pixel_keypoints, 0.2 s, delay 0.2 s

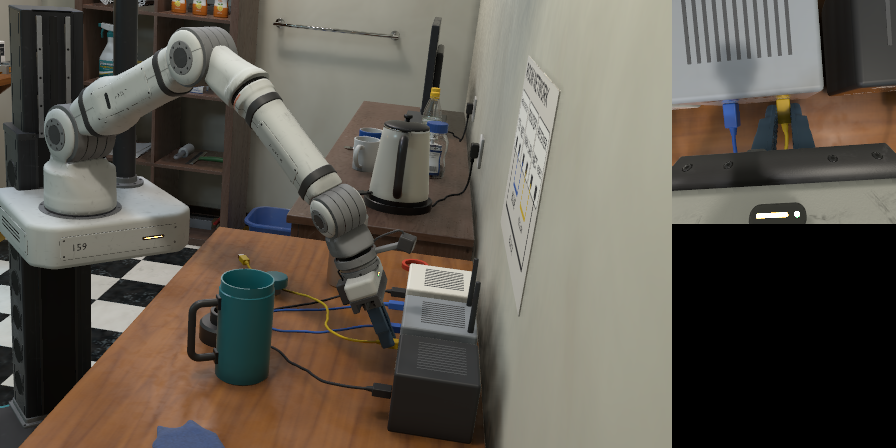R 83 182 1295, 35 91 23, -14 30 -94, 14. Base. Camera 627, 9 -94 -31

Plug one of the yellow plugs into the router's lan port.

R525568501552657506549676495 B500500500
